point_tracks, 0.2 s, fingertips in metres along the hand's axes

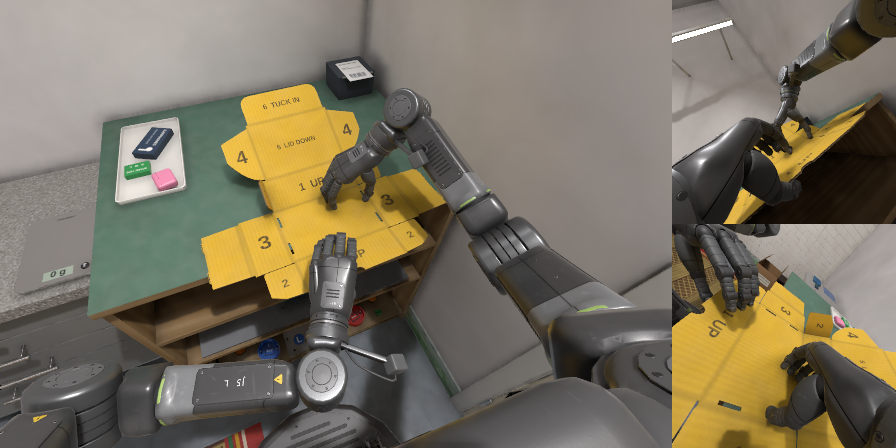R 30 -54 693, -2 61 79, -96 20 -18, 58, tips 16 10 124, 21 84 126, 4 82 125, -13 76 122, -27 78 110. L 19 68 587, 9 -24 97, -6 97 24, 53, tips 15 -12 124, 21 -80 125, 4 -80 125, -12 -81 122, -28 -83 109. Base. Head -19 49. Camera 1368, 1 -62 -79
0: (352.1, 157.0, 0.599)
1: (365.1, 195.8, 0.701)
2: (331.7, 202.3, 0.686)
3 thumb: (0.016, 0.010, 0.124)
4 index: (0.021, 0.084, 0.126)
5 middle: (0.004, 0.082, 0.125)
6 ring: (-0.013, 0.076, 0.122)
7 little: (-0.027, 0.078, 0.110)
10: (340.8, 287.0, 0.471)
11: (343.8, 277.0, 0.596)
12: (346.6, 240.8, 0.578)
13 thumb: (0.015, -0.012, 0.124)
14 index: (0.021, -0.080, 0.125)
15 middle: (0.004, -0.080, 0.125)
16 ring: (-0.012, -0.081, 0.122)
17 little: (-0.028, -0.083, 0.109)
base: (0.000, 0.000, 0.000)
head: (-0.330, 0.855)

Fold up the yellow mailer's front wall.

0: (352.5, 163.0, 0.610)
1: (366.4, 200.3, 0.711)
2: (332.5, 207.3, 0.697)
3 thumb: (0.015, 0.009, 0.124)
4 index: (0.021, 0.085, 0.126)
5 middle: (0.004, 0.085, 0.125)
6 ring: (-0.013, 0.086, 0.122)
7 little: (-0.027, 0.088, 0.110)
10: (332.2, 263.3, 0.459)
11: (341.6, 269.5, 0.581)
12: (345.6, 231.4, 0.574)
13 thumb: (0.015, -0.013, 0.124)
